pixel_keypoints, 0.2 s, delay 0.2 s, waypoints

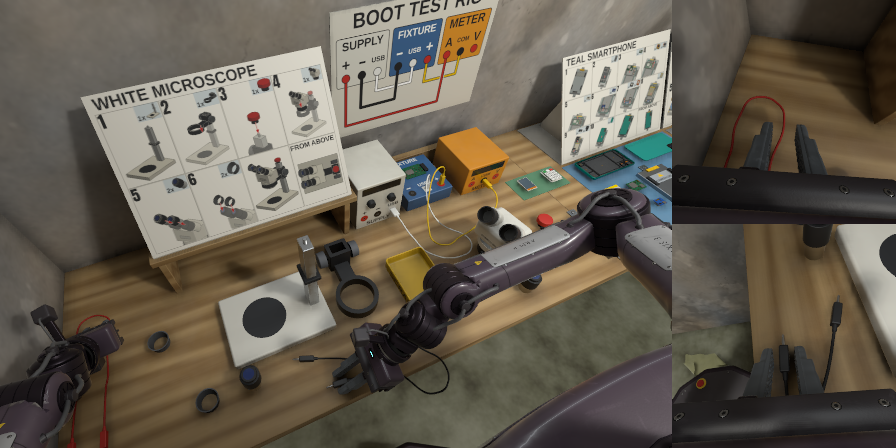R 13 302 720, -63 64 44, -32 -73 61, 22. L -473 210 739, -34 -7 94, 88 -37 29, 24. Base. Camera 762, -1 -64 -77

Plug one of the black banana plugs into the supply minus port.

R548686500507739509504724491 L244692500 B500500500
